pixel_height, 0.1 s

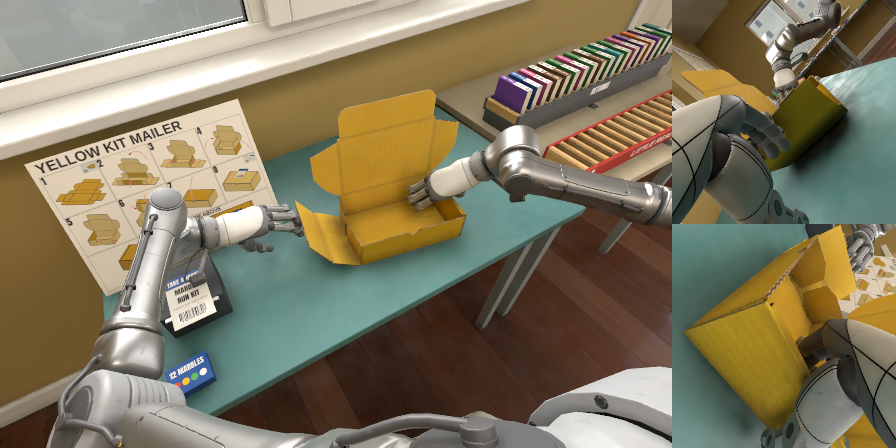R 193 627 619, -16 86 48, -96 -1 -29, 54, tips 13 16 134, 25 86 135, 6 87 136, -12 86 131. L -157 597 492, 43 83 35, -83 52 -22, 66, tips 12 -10 134, 25 -92 136, 6 -92 136, -12 -92 131. Base. Camera 649, -5 75 66, 100 7 0

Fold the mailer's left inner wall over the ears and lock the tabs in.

R430202016500500498504t500500501i503508501r500500500 L293228074504504488501t500500500i500500500m500501500r500500500
